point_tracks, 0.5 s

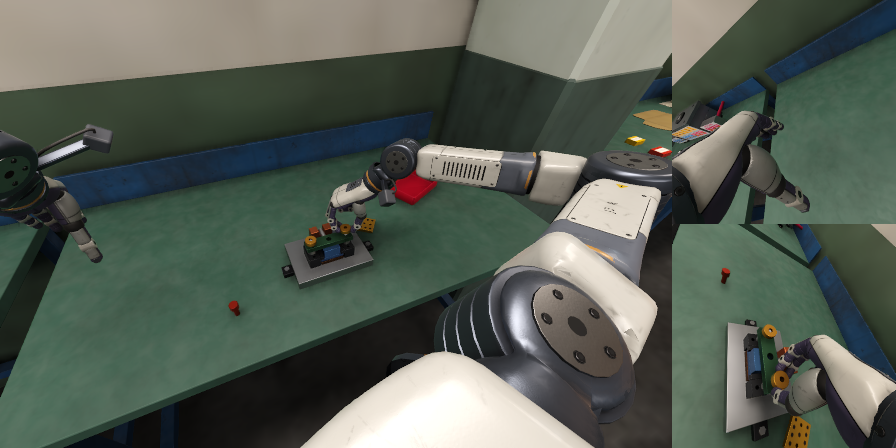R 25 8 684, 0 73 68, -98 -14 15, 20, tips 15 30 124, 24 65 125, 6 64 124, -9 40 59, -21 40 53. L -412 20 454, 0 73 68, 72 47 -51, 96, tips 15 12 123, 21 -106 124, 4 -106 125, -13 -107 122, -28 -104 102. Base. Head -46 43. Camera 577, 0 -73 -68
0: (346.6, 186.4, 0.602)
1: (353.1, 227.5, 0.681)
2: (337.1, 225.1, 0.687)
3: (0.015, 0.030, 0.124)
4: (0.024, 0.065, 0.125)
5: (0.006, 0.064, 0.124)
6: (-0.009, 0.040, 0.059)
7: (-0.021, 0.040, 0.053)
10: (28.0, 172.6, 0.372)
11: (93.3, 254.0, 0.424)
12: (74.8, 218.7, 0.483)
13: (0.015, 0.012, 0.123)
14: (0.021, -0.106, 0.124)
15: (0.004, -0.106, 0.125)
16: (-0.013, -0.107, 0.122)
17: (-0.028, -0.104, 0.102)
base: (0.000, 0.000, 0.000)
head: (-0.803, 0.752)

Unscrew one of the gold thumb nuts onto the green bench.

0: (349.5, 176.9, 0.588)
1: (352.8, 219.7, 0.667)
2: (342.6, 217.9, 0.672)
3: (0.016, 0.048, 0.118)
4: (0.023, 0.058, 0.122)
5: (0.005, 0.056, 0.121)
6: (-0.010, 0.041, 0.057)
7: (-0.021, 0.041, 0.051)
10: (27.7, 172.8, 0.372)
11: (93.1, 254.1, 0.424)
12: (74.7, 218.9, 0.483)
head: (-0.803, 0.751)
